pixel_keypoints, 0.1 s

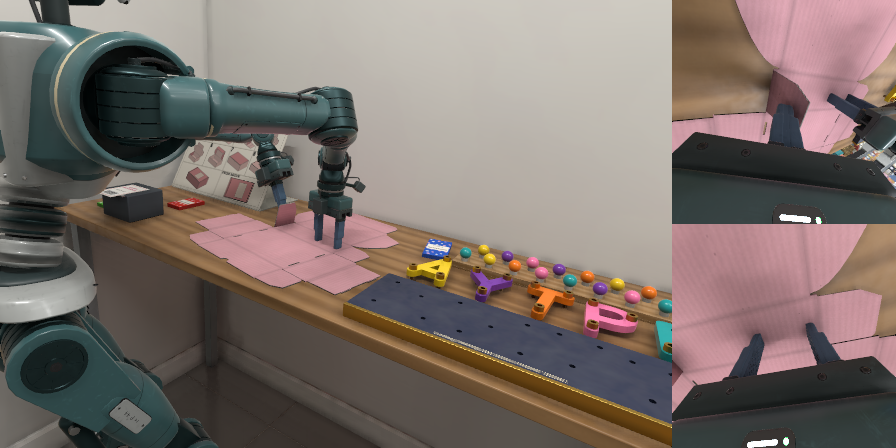R -20 40 1131, -6 95 32, 71 27 -66, 60. L -148 -48 1237, 27 96 -3, 66 -20 -72, 0. Base. Camera 408, 7 -95 -31

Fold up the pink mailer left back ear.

R494461503480522505503537500 L442418486454480489448483494 B500500500
